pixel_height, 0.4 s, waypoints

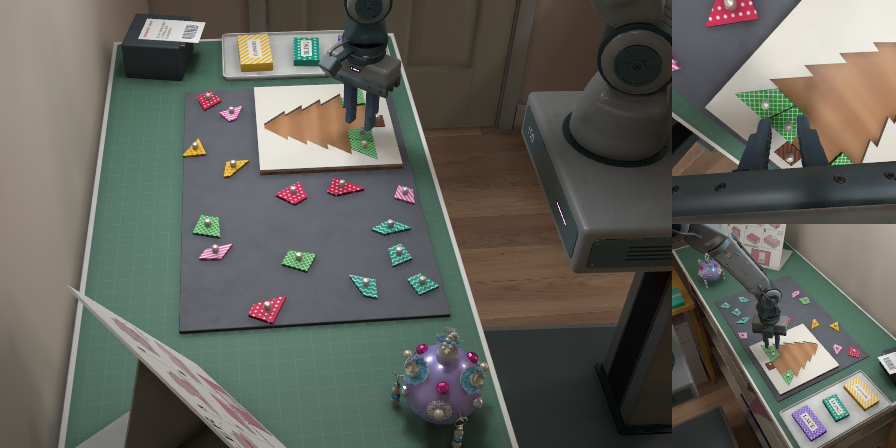R 64 863 1216, 0 100 1, -84 0 54, 25. Camera 924, 2 67 74, 100 -3 0

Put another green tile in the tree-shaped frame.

R331168067500519500500
